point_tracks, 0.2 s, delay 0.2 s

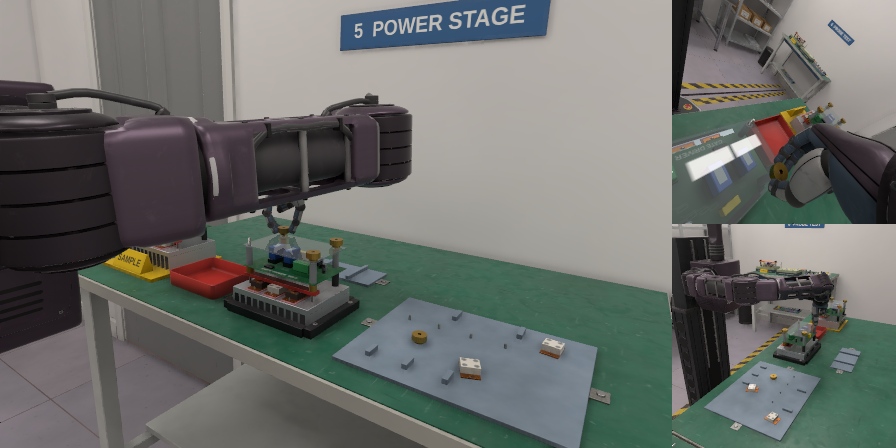R -95 6 793, -2 97 24, -98 -7 21, 16, tips 12 25 104, 20 54 105, 5 53 105, -8 36 47, -18 35 43. Base. Camera 324, 2 -97 -24
0: (283.1, 160.4, 0.764)
1: (292.6, 227.1, 0.789)
2: (274.2, 225.6, 0.797)
3: (0.012, 0.025, 0.104)
4: (0.020, 0.054, 0.105)
5: (0.005, 0.053, 0.105)
6: (-0.008, 0.036, 0.047)
7: (-0.018, 0.035, 0.043)
base: (0.000, 0.000, 0.000)

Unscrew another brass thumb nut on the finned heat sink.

0: (283.7, 160.7, 0.764)
1: (290.5, 229.1, 0.776)
2: (278.0, 224.1, 0.809)
3: (0.012, 0.022, 0.104)
4: (0.020, 0.057, 0.105)
5: (0.005, 0.056, 0.105)
6: (-0.008, 0.035, 0.048)
